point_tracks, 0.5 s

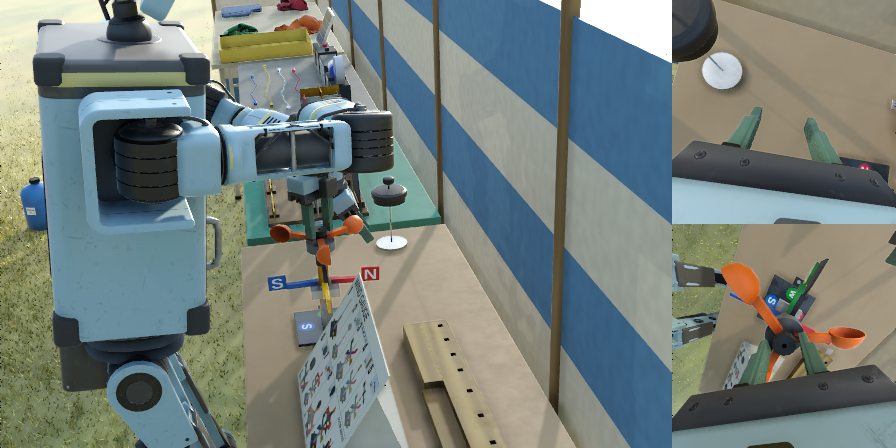R -34 9 1713, 7 92 39, 67 -33 66, 40. L 68 16 1974, 56 74 38, 11 38 -92, 60. Base. Camera 1644, -7 -91 -41
0: (313.4, 170.8, 1.666)
1: (307.8, 232.4, 1.693)
2: (328.4, 222.4, 1.733)
10: (335.5, 190.7, 1.929)
11: (367.2, 236.8, 1.938)
12: (362.1, 223.4, 2.011)
base: (0.000, 0.000, 0.000)

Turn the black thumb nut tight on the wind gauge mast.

0: (313.5, 170.5, 1.667)
1: (322.6, 232.5, 1.687)
2: (314.0, 221.9, 1.740)
